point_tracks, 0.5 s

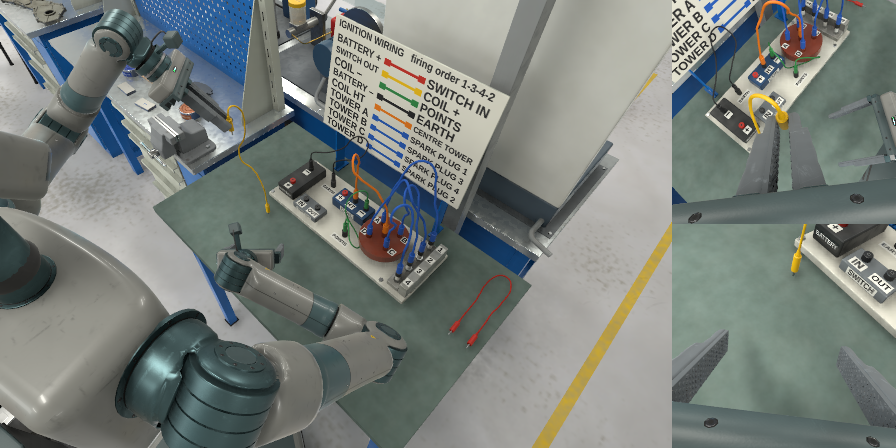R -215 68 1119, -1 -13 99, 100 0 1, 120. L -253 -231 932, 60 48 64, 1 80 -60, 11. Base. Camera 1005, 1 -61 -80
0: (247.4, 257.0, 1.000)
1: (230.8, 247.8, 1.118)
2: (281.9, 247.6, 1.119)
10: (179.7, 85.3, 0.855)
11: (223.1, 126.2, 0.922)
12: (225.3, 117.4, 0.941)
base: (0.000, 0.000, 0.000)

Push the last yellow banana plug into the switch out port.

0: (249.8, 249.0, 1.020)
1: (236.2, 240.8, 1.139)
2: (280.3, 240.6, 1.140)
10: (179.8, 85.3, 0.855)
11: (223.6, 124.6, 0.926)
12: (225.0, 118.9, 0.938)
